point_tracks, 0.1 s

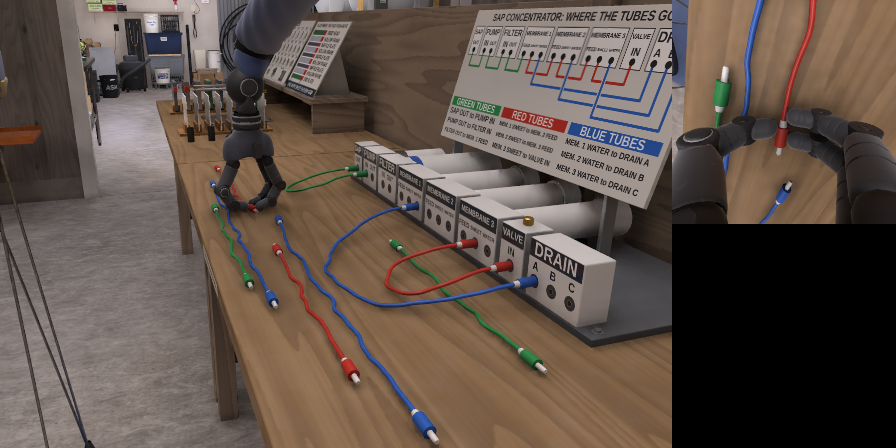R -185 -33 1299, 0 95 32, 83 -18 53, 10, tips 0 -19 159, 15 12 161, -15 15 160. Base. Camera 391, 0 -95 -32
0: (247.6, 154.0, 1.260)
1: (244.0, 209.2, 1.291)
2: (256.4, 206.9, 1.307)
3: (0.000, -0.019, 0.159)
4: (0.015, 0.012, 0.161)
5: (-0.015, 0.015, 0.160)
base: (0.000, 0.000, 0.000)

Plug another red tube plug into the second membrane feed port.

0: (247.5, 154.2, 1.260)
1: (244.5, 209.3, 1.292)
2: (255.9, 207.2, 1.307)
4: (0.015, 0.006, 0.160)
5: (-0.015, 0.015, 0.161)
